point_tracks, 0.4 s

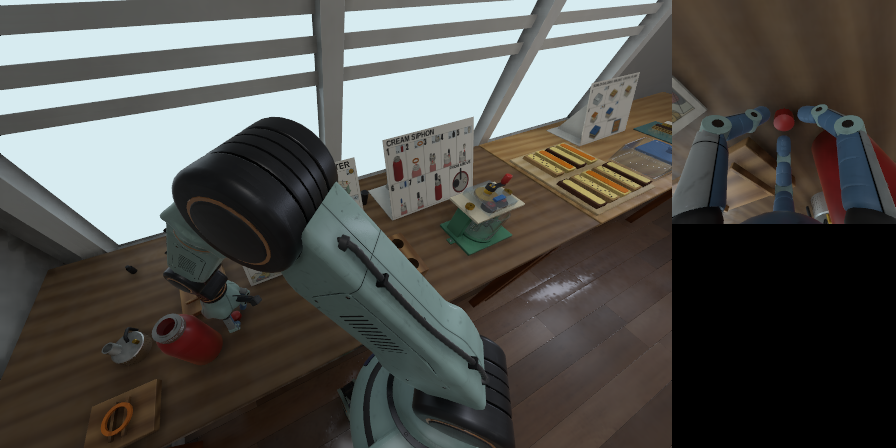R -285 253 629, -3 65 76, -56 62 -55, 38, tips 0 -27 147, 23 13 147, -23 13 146. Base. Head -25 50. Camera 666, 0 -64 -76
0: (217.8, 295.7, 0.538)
1: (241.6, 304.8, 0.645)
2: (224.9, 322.1, 0.613)
3: (0.000, -0.027, 0.147)
4: (0.023, 0.013, 0.147)
5: (-0.023, 0.013, 0.146)
base: (0.000, 0.000, 0.000)
head: (-0.437, 0.871)

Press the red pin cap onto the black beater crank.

0: (218.3, 296.0, 0.541)
1: (239.8, 307.2, 0.643)
2: (227.5, 319.9, 0.619)
3: (0.000, -0.017, 0.147)
4: (0.015, 0.009, 0.147)
5: (-0.016, 0.009, 0.146)
head: (-0.435, 0.872)
